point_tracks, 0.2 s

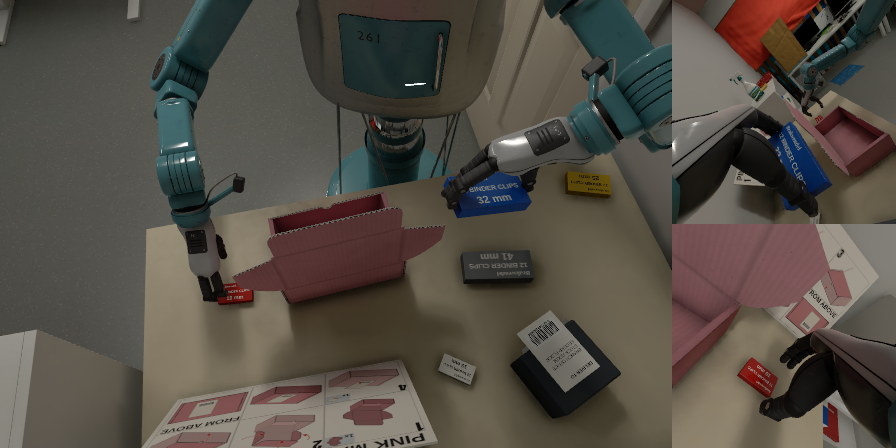R -219 94 917, 8 44 89, 6 89 -44, 63, tips 15 8 124, 21 86 125, 4 86 125. L 207 -46 648, -15 50 86, 96 -12 24, 96, tips 15 14 122, 21 -105 125, 4 -103 126. Base. Camera 916, -8 -45 -89
0: (199.9, 247.4, 0.809)
1: (221.6, 252.2, 0.935)
2: (219.6, 292.7, 0.898)
3: (0.015, 0.008, 0.124)
4: (0.021, 0.086, 0.125)
5: (0.004, 0.086, 0.125)
10: (532.8, 130.7, 0.545)
11: (524.9, 184.9, 0.662)
12: (449.1, 193.6, 0.634)
13: (0.015, 0.014, 0.122)
14: (0.021, -0.105, 0.125)
15: (0.004, -0.103, 0.126)
base: (0.000, 0.000, 0.000)

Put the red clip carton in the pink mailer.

0: (205.4, 257.9, 0.806)
1: (226.1, 262.0, 0.932)
2: (225.2, 303.0, 0.894)
5: (0.004, 0.087, 0.125)
10: (553.4, 98.1, 0.520)
11: (535.3, 160.9, 0.637)
12: (464.3, 168.4, 0.607)
13: (0.015, -0.010, 0.128)
14: (0.020, -0.091, 0.128)
15: (0.004, -0.093, 0.126)
